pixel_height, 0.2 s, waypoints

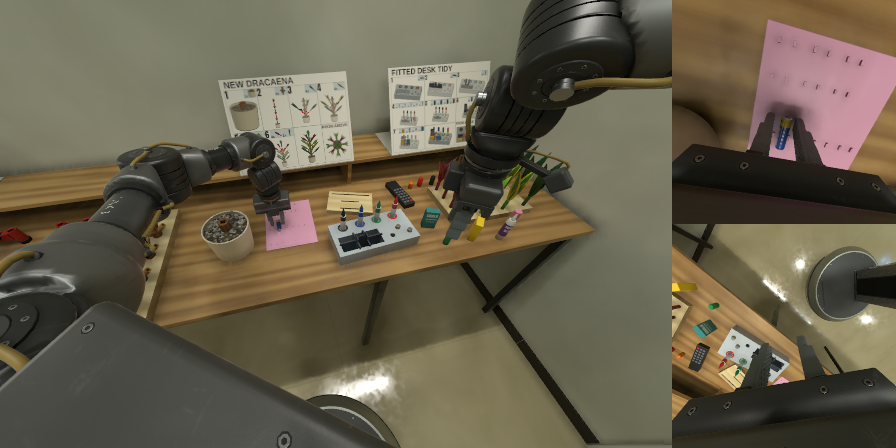R 216 318 297, 0 100 0, -37 0 -93, 36. L -207 612 582, -2 100 7, 97 0 23, 27. Base. Head 22 47. Camera 631, 0 73 68, 100 0 0

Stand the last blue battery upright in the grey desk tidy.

R454223313 L276219019482500496500 B500500500 E500500
